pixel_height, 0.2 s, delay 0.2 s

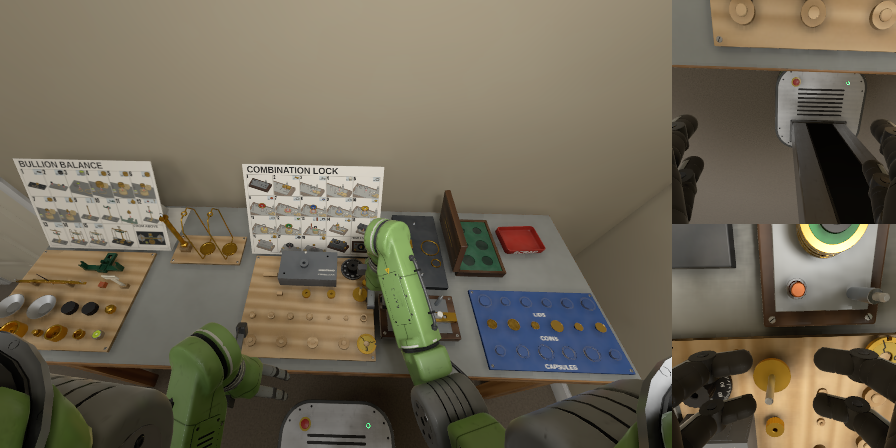R 107 716 318, 1 100 -1, -3 0 -100, 40, tips 18 -28 130, 18 28 131, -18 29 131, -18 -29 131. L -183 676 87, 0 100 0, 100 0 -2, 126, tips 18 74 147, 18 -74 147, -18 -74 147, -18 74 147. Base. Camera 797, 0 79 61, 100 0 0

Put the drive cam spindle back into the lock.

R360286073501500501501t500500500i500500500m500500500r500500500 L249384120500500500500 B500500500
